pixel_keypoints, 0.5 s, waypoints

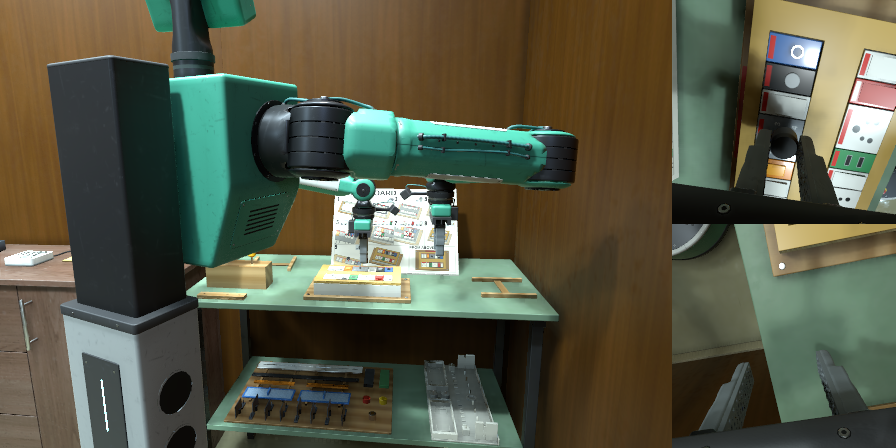R 272 64 1204, 1 98 19, 14 -19 97, 56. L 84 100 1369, 1 98 20, -14 20 -97, 23. Base. Camera 459, -2 -98 -20

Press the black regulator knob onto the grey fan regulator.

R602468500602540500600530500 L523494503522554508523550498 B500500500
